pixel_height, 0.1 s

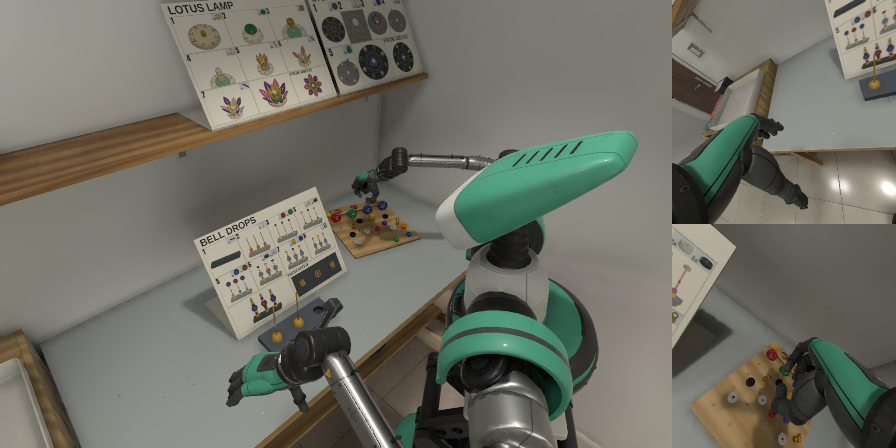R 98 706 1181, -6 100 6, -70 -9 71, 10, tips 18 29 107, 18 65 108, 6 43 74, -10 40 66, -21 39 60. L -111 652 411, 1 100 -1, 95 -1 -32, 96, tips 15 12 123, 21 -106 124, 4 -106 125, -13 -107 122, -28 -104 102. Base. Camera 883, 0 56 83, 100 0 0

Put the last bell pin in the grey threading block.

R368191179500502500500t500500500i500500500m500500500r500500500l500500500
